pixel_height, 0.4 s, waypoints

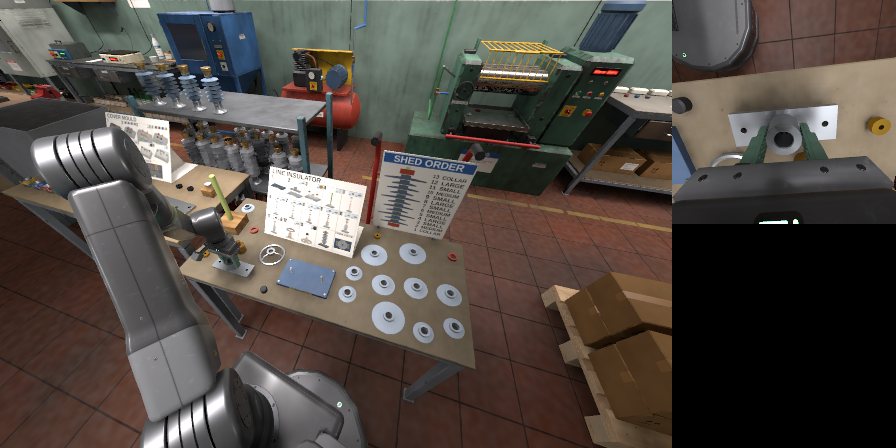R -403 717 506, 0 100 0, -95 0 32, 44. Base. Head -62 45. Camera 763, 0 71 71, 100 0 0

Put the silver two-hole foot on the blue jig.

R242251115500500500490 B500500500
